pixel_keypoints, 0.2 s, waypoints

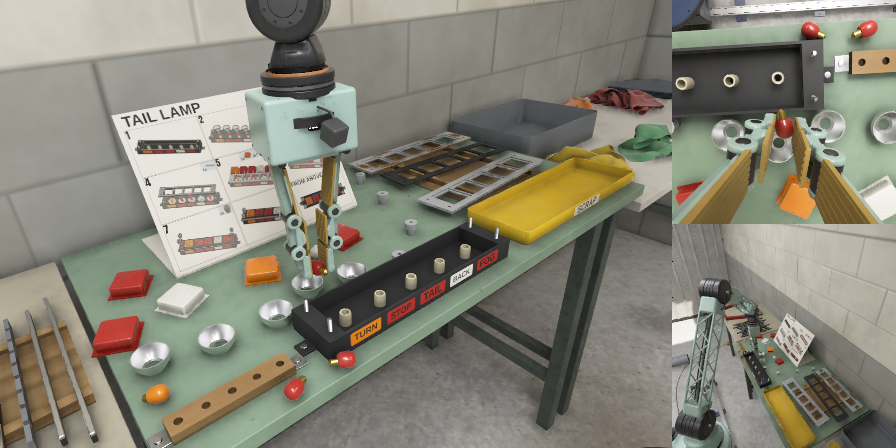R -31 48 671, 6 89 46, -89 25 -37, 22. Base. Camera 444, -5 -88 -46

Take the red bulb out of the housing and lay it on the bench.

R447433516467540510444547521 B500500500
